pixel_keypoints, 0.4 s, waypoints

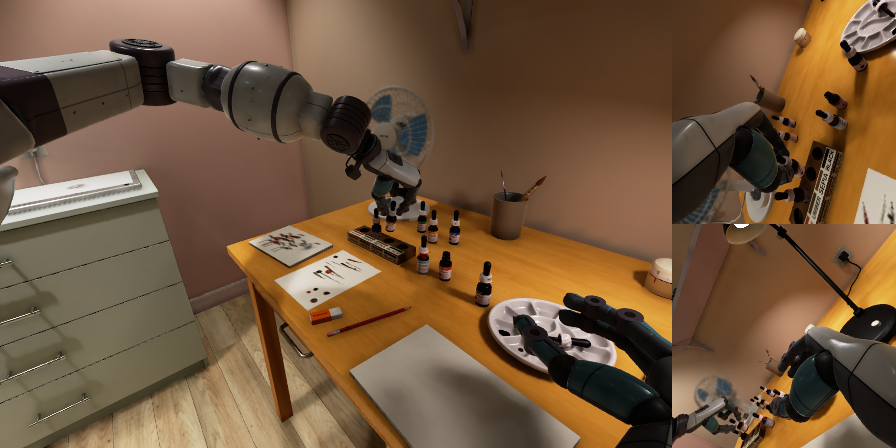R 253 113 359, -25 -36 90, 96 -17 20, 46, tips 21 25 153, 34 91 155, 9 91 155. L 141 -36 757, 2 67 74, -99 9 -5, 6, tips 20 -38 153, 25 -71 154, 9 -56 79. Base. Camera 410, -7 -91 -40

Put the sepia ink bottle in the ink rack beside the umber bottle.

R847786495695653498739633495t500499500i500500500m500500499 L561430520551487518559486518t505478493i503521491m500501500 B500500500
